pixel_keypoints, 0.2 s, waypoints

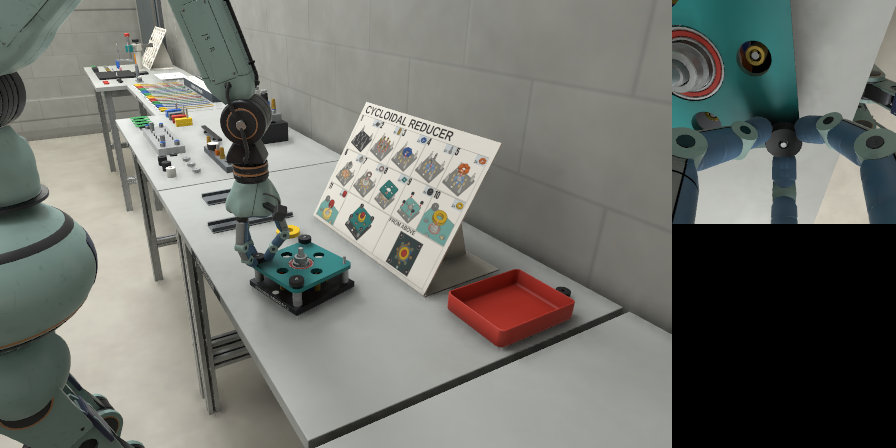R -144 57 926, 0 91 42, -99 6 -11, 20, tips 0 -18 145, 16 8 146, -15 9 146. Base. Camera 1305, 0 -91 -42

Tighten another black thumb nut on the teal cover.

R416452499428543499414544499t500503499i495497498m505497498 B500500500
